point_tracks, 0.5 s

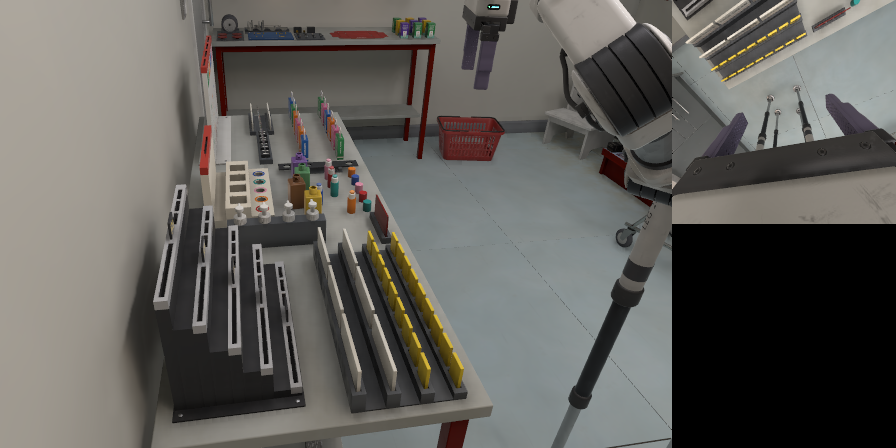R 228 -251 846, -3 86 52, 5 -52 86, 110. Base. Camera 656, 3 -86 -52
0: (486.7, -9.2, 0.784)
1: (481.1, 81.4, 0.791)
2: (467.0, 60.5, 0.902)
base: (0.000, 0.000, 0.000)

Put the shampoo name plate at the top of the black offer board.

0: (486.3, -9.3, 0.784)
1: (480.8, 81.2, 0.791)
2: (466.8, 60.5, 0.902)
base: (0.110, -0.049, 0.001)
